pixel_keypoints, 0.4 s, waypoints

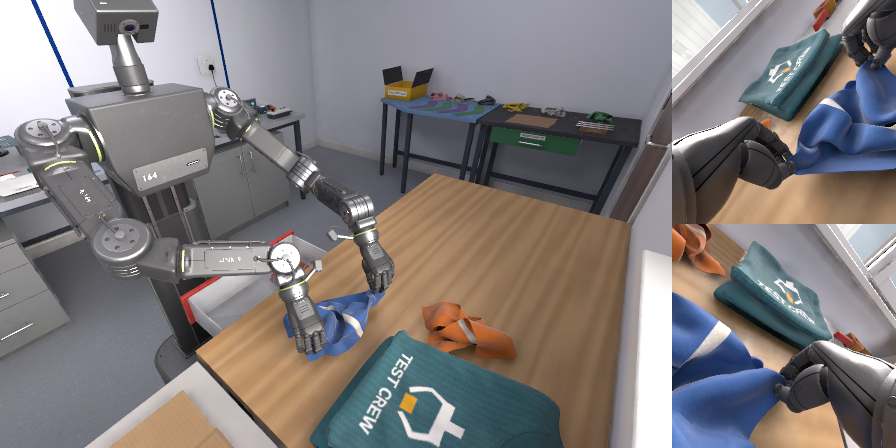R -46 262 698, 5 86 51, 50 42 -76, 0, tips 14 38 101, 17 50 105, 4 47 104, -11 45 102, -23 46 92. L 95 160 800, 5 86 51, -48 -43 77, 0, tips 15 -36 102, 17 -49 105, 4 -48 105, -10 -43 102, -23 -45 92. Base. Camera 1412, -3 -84 -54

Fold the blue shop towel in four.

R468605456472666455478675456t500509496i500491497m500499499r500501500l500501500 L537523497534580496541588490t500490495i500510496m500503499r500500500l500499500 B500500500
